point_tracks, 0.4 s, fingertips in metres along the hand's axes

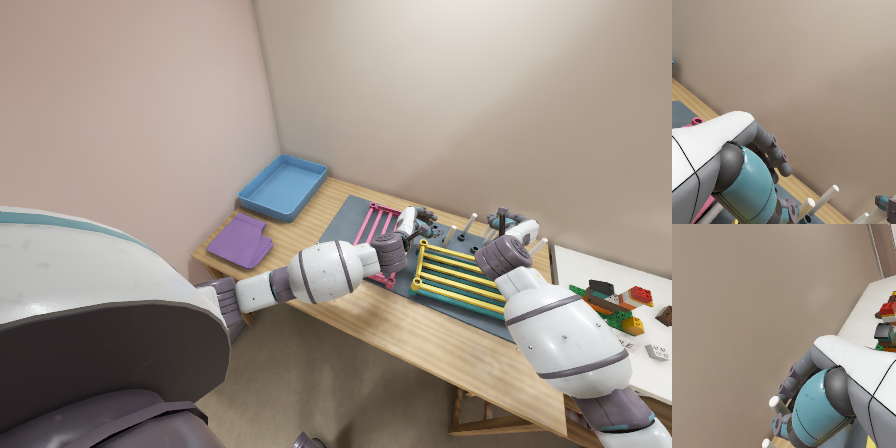R 487 -17 758, 1 -34 94, 100 2 -1, 8, tips 22 43 153, 30 71 154, 6 72 154. L 315 4 803, 88 14 45, 21 74 -64, 30, tips 21 -33 153, 30 -83 154, 6 -83 154. Base. Camera 759, 0 -66 -75
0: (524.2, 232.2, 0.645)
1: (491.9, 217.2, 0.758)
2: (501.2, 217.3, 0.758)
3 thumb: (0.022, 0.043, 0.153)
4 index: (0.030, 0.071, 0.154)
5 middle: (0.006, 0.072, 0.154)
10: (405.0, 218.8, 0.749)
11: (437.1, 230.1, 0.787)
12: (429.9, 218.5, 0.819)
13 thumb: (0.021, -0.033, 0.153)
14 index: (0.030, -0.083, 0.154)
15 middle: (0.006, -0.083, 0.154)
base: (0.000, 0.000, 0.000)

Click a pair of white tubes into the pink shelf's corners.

0: (524.4, 232.3, 0.645)
1: (493.3, 217.3, 0.758)
2: (500.0, 217.4, 0.758)
3 thumb: (0.024, 0.068, 0.144)
4 index: (0.029, 0.055, 0.148)
5 middle: (0.006, 0.064, 0.150)
10: (418.2, 222.2, 0.776)
11: (448.7, 233.0, 0.813)
12: (441.2, 221.6, 0.845)
14 index: (0.031, -0.083, 0.155)
15 middle: (0.006, -0.083, 0.155)
